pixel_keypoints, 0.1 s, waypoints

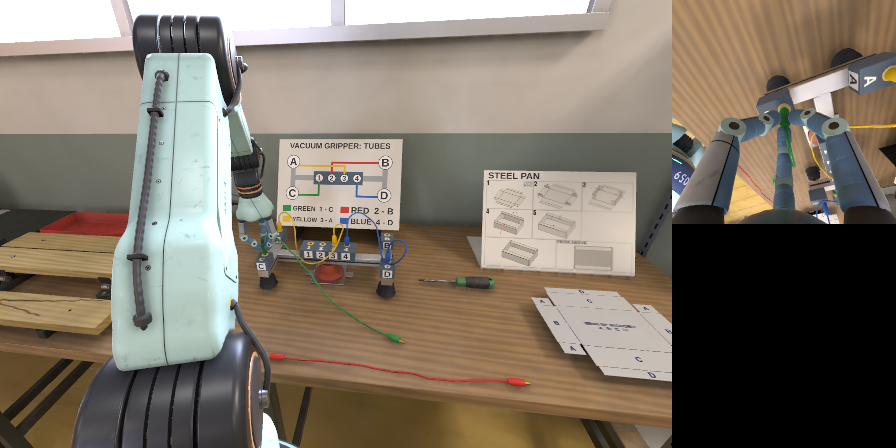R -201 54 839, 8 87 49, 85 -32 43, 12, tips 0 -13 147, 13 7 147, -12 7 147. Base. Camera 578, -3 -88 -47

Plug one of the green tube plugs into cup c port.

R417469500423530502430526496t500520488i475486482m525485481 B500500500
